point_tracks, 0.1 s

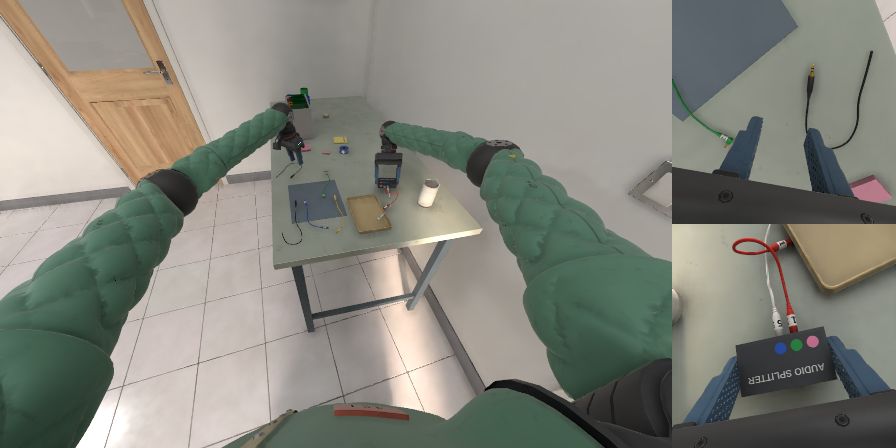R 226 -188 993, -2 98 19, -100 -2 2, 80. L -178 -288 1010, 12 57 82, -79 -45 43, 42. Camera 620, 0 -69 -72
0: (387.6, 152.4, 0.970)
1: (397.3, 180.8, 0.992)
2: (374.7, 180.4, 0.994)
10: (287.8, 135.5, 0.912)
11: (290.7, 156.8, 1.023)
12: (300.5, 161.3, 0.997)

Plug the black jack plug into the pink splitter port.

0: (387.6, 152.4, 0.971)
1: (396.1, 180.8, 0.992)
2: (375.8, 180.4, 0.994)
10: (284.2, 140.7, 0.936)
11: (286.2, 161.4, 1.045)
12: (296.9, 164.9, 1.025)
